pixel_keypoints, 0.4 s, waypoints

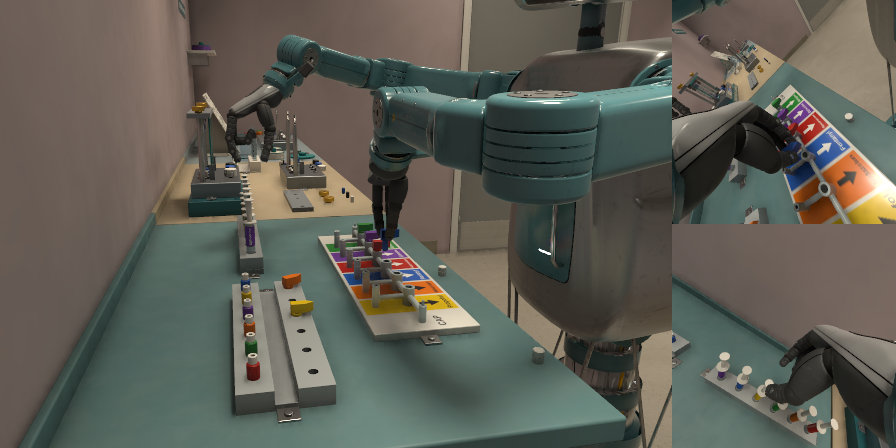R -162 -131 1018, 5 100 3, -98 5 -19, 21, tips 15 22 124, 15 72 125, 6 44 74. L 84 9 875, 0 97 26, 18 25 -95, 7, tips 15 -36 124, 24 -58 126, 7 -58 125. Base. Camera 335, 0 -96 -26

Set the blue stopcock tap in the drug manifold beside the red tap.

R411302499426396500402397499t500500500i500500500m500500500 L553407513552516518549512510t502483494i498509497m499508497 B500500500
